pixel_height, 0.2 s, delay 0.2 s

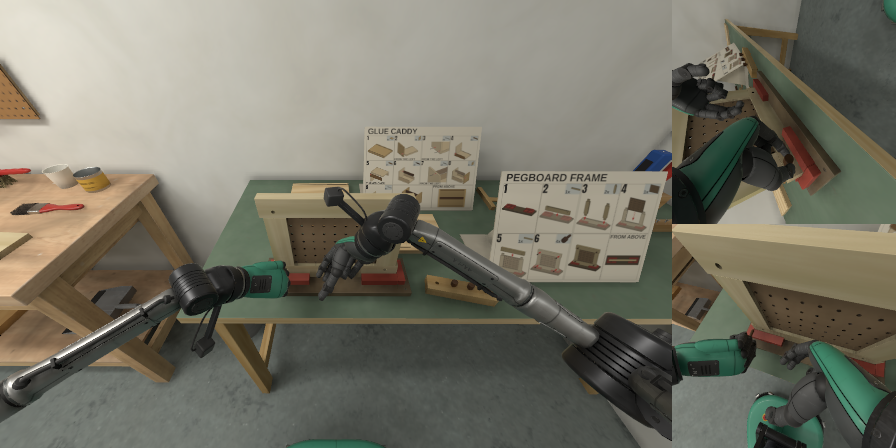R -25 412 286, -53 74 -42, -4 47 88, 67, tips 15 6 124, 24 88 126, 7 88 126, -10 40 66, -21 39 60. L -149 482 343, -14 68 72, -98 -17 -2, 4, tips 15 -33 124, 16 -59 126, 7 -45 63, -10 -43 56, -22 -42 51. Base. Head 0 39. Camera 558, 0 66 75, 100 0 0

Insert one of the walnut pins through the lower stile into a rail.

R323282146500500500499t500500500i500500500m500501500r500500500l500500500 L281284057500502500496t501492498i501509497m500500500r500500500l501501500 B500500500 E500500
